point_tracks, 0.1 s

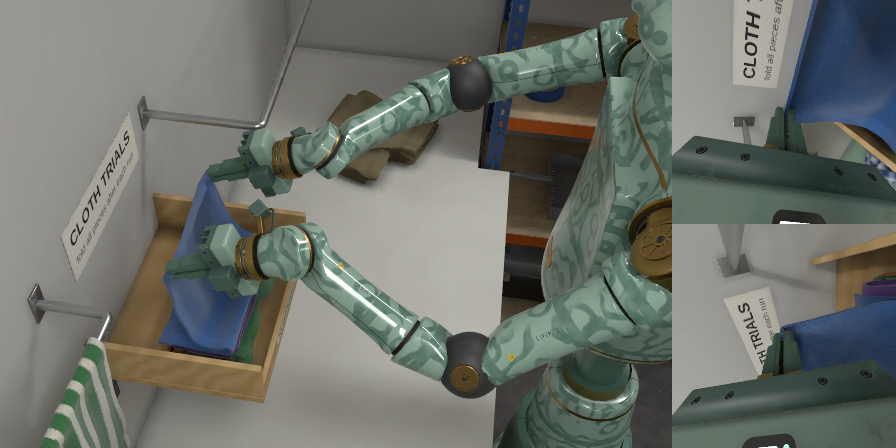R -204 -87 1484, -92 15 37, 37 68 64, 2. L -243 69 1325, -91 14 39, 37 69 62, 3. Base. Camera 1566, 0 -69 -72
0: (278.6, 159.3, 1.440)
1: (212.8, 167.1, 1.477)
2: (218.8, 176.5, 1.491)
10: (244.1, 258.1, 1.279)
11: (179.2, 273.1, 1.333)
12: (171.8, 263.1, 1.318)
base: (0.000, 0.000, 0.000)

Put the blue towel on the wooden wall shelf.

0: (275.2, 159.8, 1.441)
1: (209.9, 167.6, 1.479)
2: (215.5, 176.5, 1.493)
10: (240.4, 258.2, 1.281)
11: (176.2, 273.7, 1.335)
12: (168.0, 262.6, 1.320)
